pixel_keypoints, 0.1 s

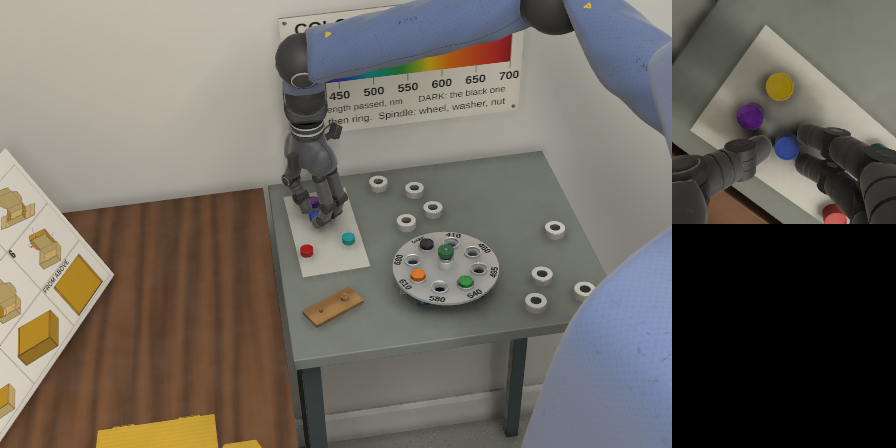R -42 -27 1911, 5 77 64, 72 42 -55, 22, tips 0 -23 176, 15 22 178, -15 22 178. Camera 1226, -5 -77 -64

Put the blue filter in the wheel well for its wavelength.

R473403500471473500484484501t500504500i500495500m500495500
